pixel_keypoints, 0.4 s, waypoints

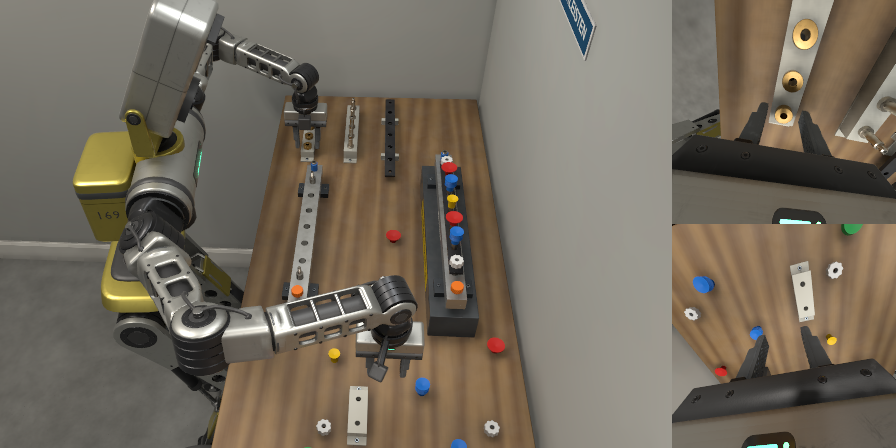R 90 258 1113, 1 68 74, -100 -3 5, 46. L -79 -225 1739, 1 70 71, 100 4 -5, 44. Base. Camera 1113, -2 -70 -71

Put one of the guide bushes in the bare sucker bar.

R560691481575749479537746480 L469325500482379500460378500
